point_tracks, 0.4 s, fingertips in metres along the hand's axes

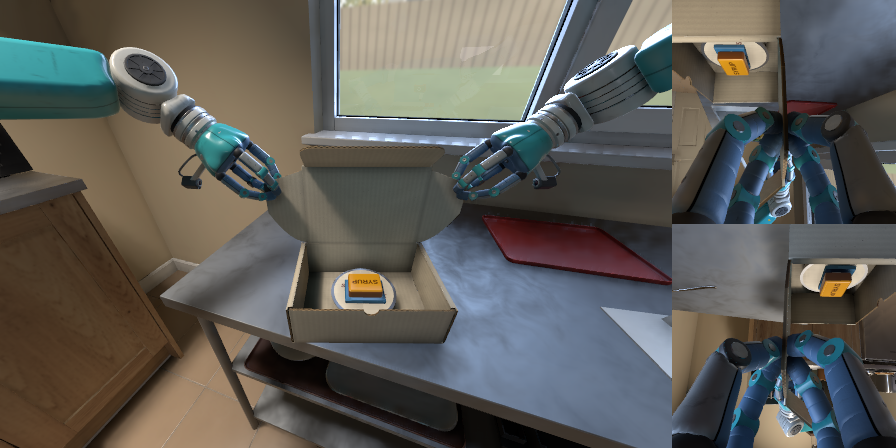R 216 -61 389, -71 57 40, -52 -5 -85, 3, tips 0 -7 123, 9 0 123, 0 9 121, -7 0 122. L -111 -59 392, 70 59 39, -52 4 86, 3, tips 0 9 122, 8 0 123, 0 -8 123, -8 0 123. Base. Head 0 31. Camera 344, 0 -86 -52
0: (533.1, 137.4, 0.340)
1: (459.6, 189.0, 0.399)
2: (458.9, 186.5, 0.379)
3 thumb: (0.000, -0.007, 0.123)
4 index: (0.009, 0.000, 0.123)
5 middle: (0.000, 0.009, 0.121)
6 ring: (-0.007, 0.000, 0.122)
10: (208.5, 138.3, 0.345)
11: (270.1, 190.3, 0.402)
12: (273.7, 188.0, 0.383)
13 thumb: (0.000, 0.009, 0.122)
14 index: (0.008, 0.000, 0.123)
15 middle: (0.000, -0.008, 0.123)
16 ring: (-0.008, 0.000, 0.123)
base: (0.000, 0.000, 0.000)
head: (0.001, 0.540)

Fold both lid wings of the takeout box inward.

0: (542.3, 140.0, 0.321)
1: (462.0, 191.0, 0.389)
2: (459.7, 188.4, 0.373)
3 thumb: (0.000, 0.004, 0.117)
4 index: (-0.009, -0.001, 0.112)
5 middle: (-0.001, -0.001, 0.116)
6 ring: (0.008, -0.001, 0.113)
10: (203.1, 141.6, 0.326)
11: (268.8, 192.7, 0.393)
12: (273.6, 190.3, 0.377)
13 thumb: (0.000, -0.001, 0.117)
14 index: (-0.008, 0.000, 0.113)
15 middle: (0.000, 0.009, 0.112)
16 ring: (0.007, 0.000, 0.113)
head: (-0.001, 0.540)
